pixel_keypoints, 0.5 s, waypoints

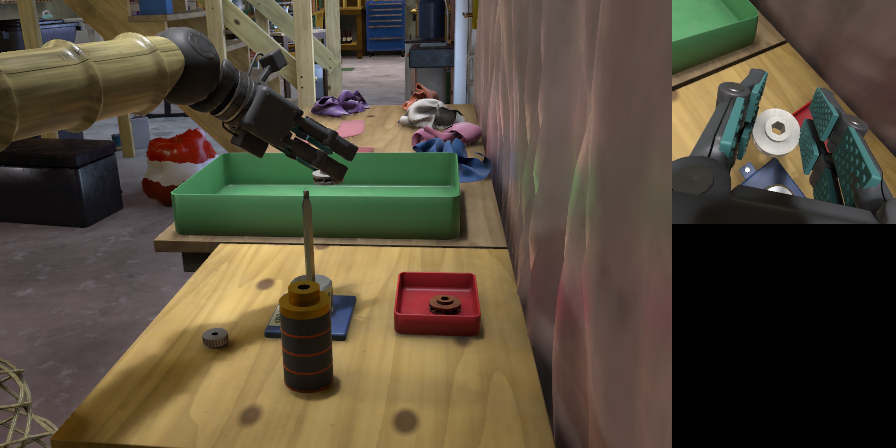R -10 -92 909, 72 38 58, 52 25 -81, 40. Base. Camera 418, -4 -94 -33

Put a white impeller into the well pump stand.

R394323415460388422481397428 B500500500
